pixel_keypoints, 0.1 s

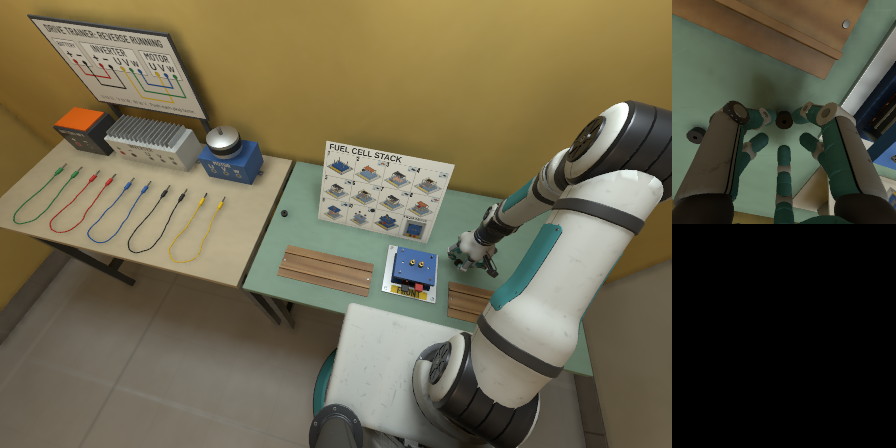R 431 116 929, 0 51 86, -69 -62 37, 42, tips 0 -29 146, 28 -9 146, 17 23 147, -17 23 147, -28 -9 147. Base. Camera 909, 0 -51 -86

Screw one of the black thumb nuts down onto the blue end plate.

R640527506634561504615540507t500501500i500500500m500500500r500500500l500500500
